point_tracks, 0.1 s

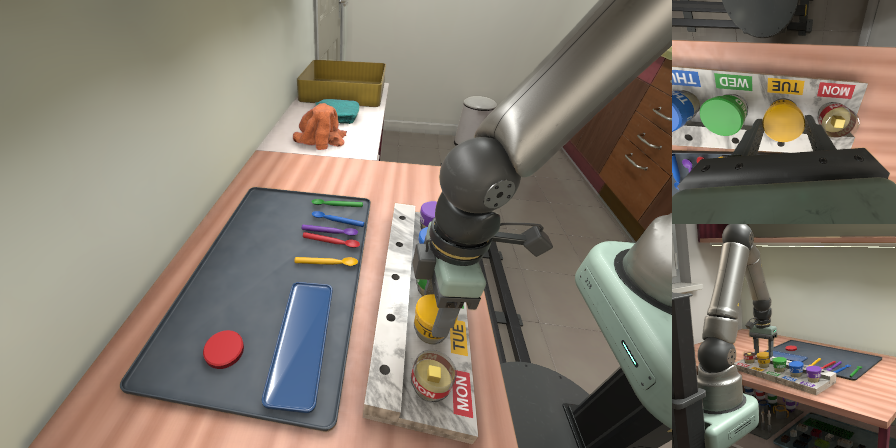R 146 123 489, -1 77 63, -5 63 -77, 59. Base. Camera 491, 1 -77 -63
0: (454.5, 247.4, 0.414)
1: (430.8, 286.5, 0.520)
2: (440.5, 331.5, 0.459)
base: (0.000, 0.000, 0.000)

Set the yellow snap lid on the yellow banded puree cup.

0: (453.5, 250.2, 0.417)
1: (430.3, 289.7, 0.521)
2: (439.3, 331.9, 0.464)
